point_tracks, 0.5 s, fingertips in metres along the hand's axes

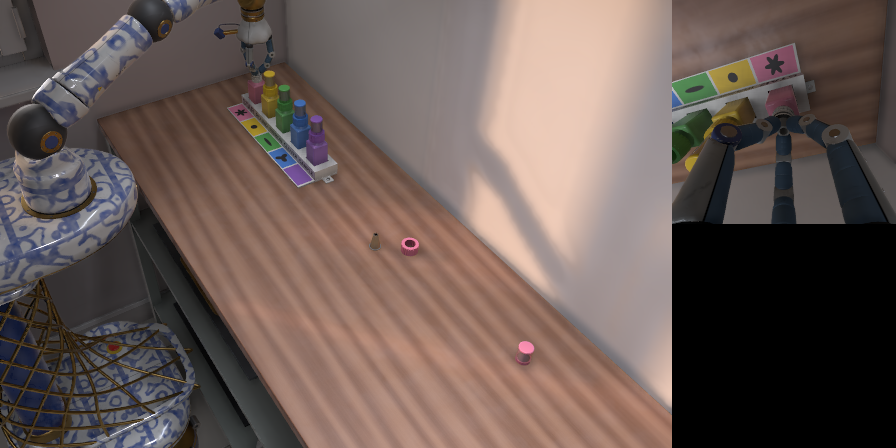R -216 -422 1879, -2 73 69, 24 -66 71, 9, tips 0 -13 146, 11 6 147, -11 6 147. Base. Camera 1110, 1 -73 -69
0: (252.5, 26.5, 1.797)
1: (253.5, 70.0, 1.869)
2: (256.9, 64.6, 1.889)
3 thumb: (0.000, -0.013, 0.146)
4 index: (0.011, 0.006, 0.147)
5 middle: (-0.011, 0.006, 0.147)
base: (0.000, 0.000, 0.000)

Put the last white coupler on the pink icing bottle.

0: (252.5, 27.1, 1.798)
1: (253.3, 71.0, 1.869)
2: (257.2, 64.8, 1.892)
3 thumb: (0.000, -0.016, 0.146)
4 index: (0.012, 0.006, 0.147)
5 middle: (-0.012, 0.006, 0.147)
